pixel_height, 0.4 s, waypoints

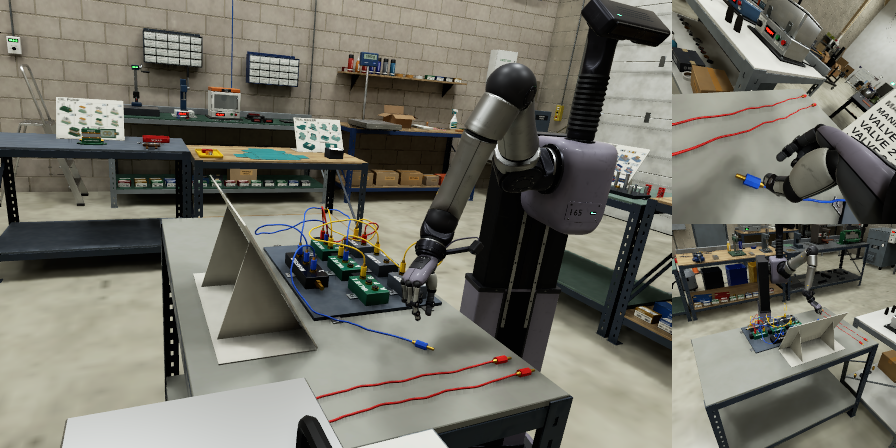R 212 425 845, 16 97 -18, -74 0 -67, 11, tips 13 23 104, 13 56 105, 5 37 61, -8 34 55. Base. Camera 503, 2 29 96, 100 -8 0

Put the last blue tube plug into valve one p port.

R422309085501503501501t500500500i500499500m500500501r500500500 B500500500
